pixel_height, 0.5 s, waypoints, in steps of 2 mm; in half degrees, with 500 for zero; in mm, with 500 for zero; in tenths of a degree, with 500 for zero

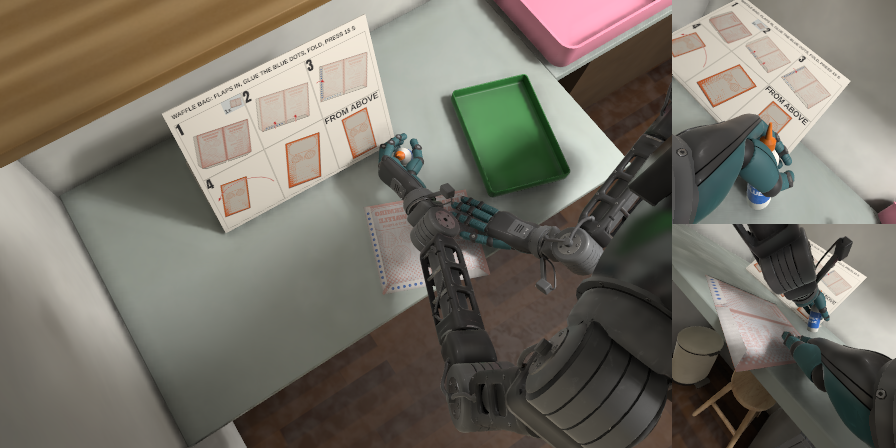R 328 1223 419, -15 98 13, -77 -19 61, 29, tips 55 104 74, 27 144 97, 4 153 102, -18 145 98. L 153 1124 607, 30 28 91, 95 1 -32, 9, tips 15 -34 122, 21 -56 124, 4 -61 124, -12 -64 121. Base. Camera 2070, 0 94 35, 100 0 0

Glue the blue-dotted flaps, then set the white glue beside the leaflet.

R488243421497500496485t500500500i500500500m501483516r500500500 L409148484499514539496t500499502i500503501m500505501r500504501 B500500500
